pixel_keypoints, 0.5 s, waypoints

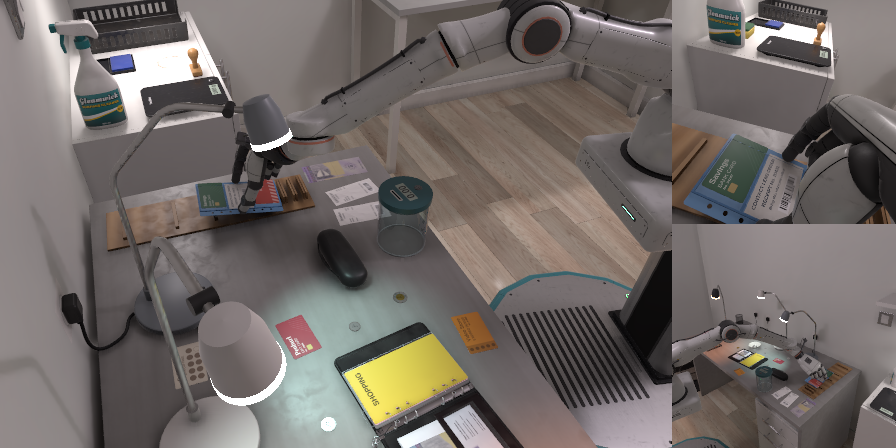R -212 -75 1229, -43 72 54, -28 -68 68, 52, tips 21 16 177, 21 117 178, 9 62 95, -14 59 84, -31 58 76. Base. Camera 809, -1 -75 -66

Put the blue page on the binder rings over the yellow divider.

R424380472405451493401420477t500504500i500496500m500500501r500500501l501500500 B500500500
